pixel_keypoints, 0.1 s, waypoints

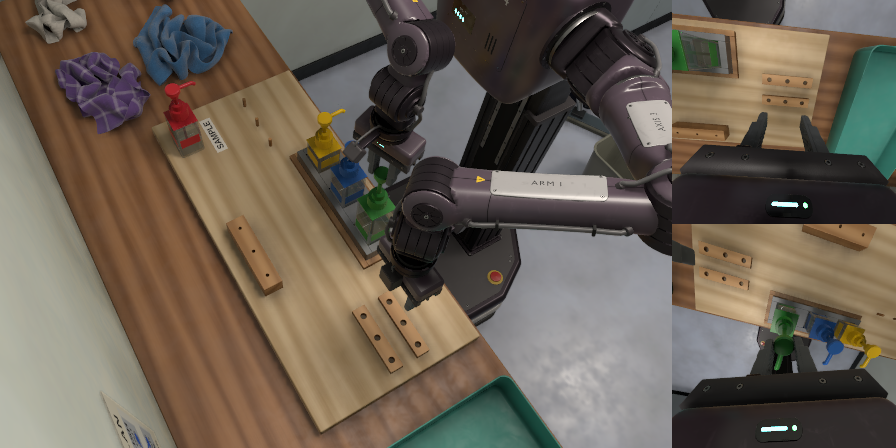R 82 -91 1068, -4 48 88, -77 -57 28, 28. L 109 110 1016, -3 48 88, 51 76 -39, 47. Base. Camera 1168, 3 -48 -88

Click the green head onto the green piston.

R552361507553432508537414505 L574551500575621500553573500 B500500500
